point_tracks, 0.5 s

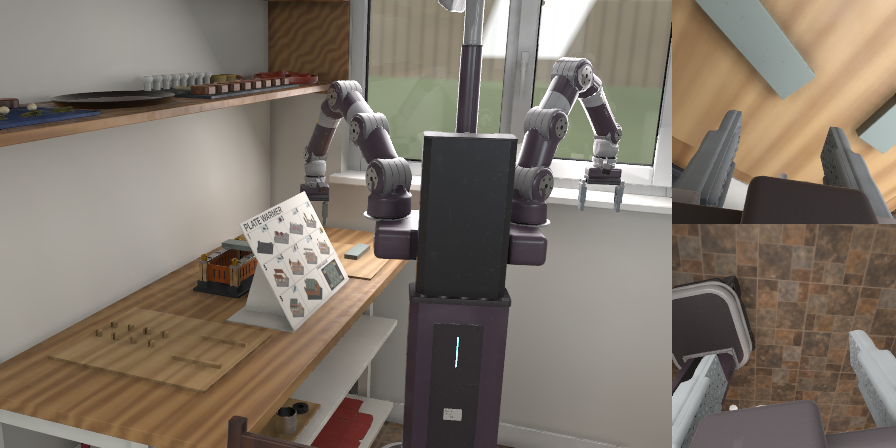R 799 -52 2128, -2 97 26, 100 4 -8, 94. L -74 -9 2327, -3 98 22, 100 1 9, 62. Base. Camera 717, 2 -97 -26
0: (602.6, 166.8, 2.097)
1: (578.8, 205.0, 2.132)
2: (617.2, 206.5, 2.124)
10: (313.6, 184.7, 2.301)
11: (325.0, 220.5, 2.330)
12: (300.5, 220.2, 2.323)
base: (0.000, 0.000, 0.000)

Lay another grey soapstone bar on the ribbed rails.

0: (602.7, 166.8, 2.097)
1: (578.8, 205.0, 2.132)
2: (617.2, 206.5, 2.124)
10: (345.8, 190.0, 2.290)
11: (356.6, 226.7, 2.310)
12: (332.8, 224.3, 2.331)
